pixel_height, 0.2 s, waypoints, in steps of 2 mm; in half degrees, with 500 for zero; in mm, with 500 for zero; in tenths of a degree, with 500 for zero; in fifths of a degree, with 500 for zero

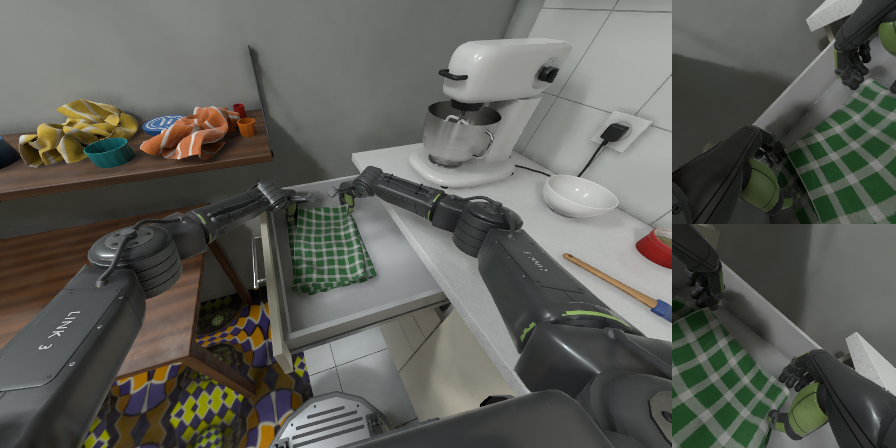R 38 534 617, -3 100 9, -34 -9 94, 40, tips 15 19 124, 21 74 125, 4 75 125, -13 75 122, -28 77 109. L -150 535 577, 1 99 12, 0 12 -99, 41, tips 15 -19 124, 21 -75 126, 4 -75 125, -13 -75 122, -28 -76 110. Base. Head -12 45. Camera 1335, 0 71 70, 100 0 0

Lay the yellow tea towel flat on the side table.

R346201412508500503501t500500500i500500500m500500500r500500500l500500500 L292210409509500500501t500500500i500500500m500499500r500500500l500500500 B500500500 E499500
